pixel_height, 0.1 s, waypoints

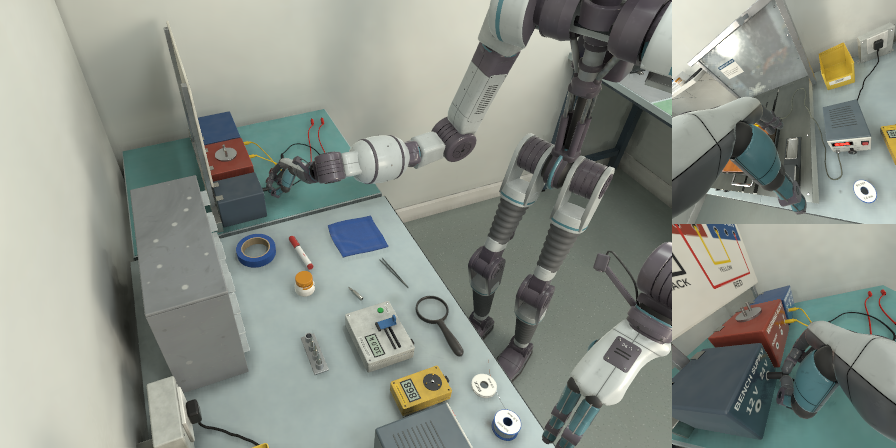R -236 1052 1271, -70 69 -18, -25 0 97, 0, tips 22 45 134, 27 68 136, 9 55 81. L 363 768 388, 0 100 0, 70 0 71, 119, tips 21 13 152, 30 -130 154, 6 -130 154. Base. Camera 1088, -1 69 73, 100 2 0

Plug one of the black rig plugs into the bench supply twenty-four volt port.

R268189037500500500504t502496499i499508499m500499510 L577405320i500500500m500500500 B500500500
